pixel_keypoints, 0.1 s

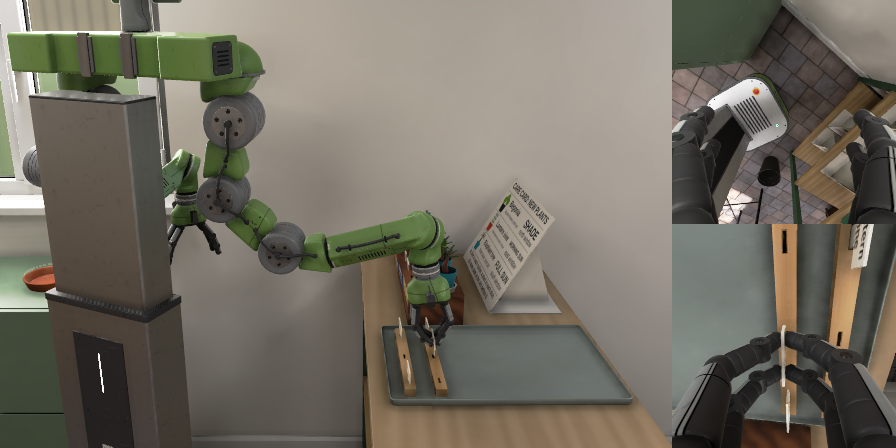R 218 253 1562, 13 94 31, -99 12 5, 0, tips 18 -7 147, 18 7 147, -18 7 146, -18 -8 146. L -408 84 1951, 1 95 31, 82 -18 54, 126, tips 18 74 147, 18 -74 147, -18 -74 147, -18 74 147. Base. Camera 797, -1 -95 -31

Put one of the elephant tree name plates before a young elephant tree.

R586572506597644506588645506t500515491i500477486m500479488r500521488 L352482500 B500500500
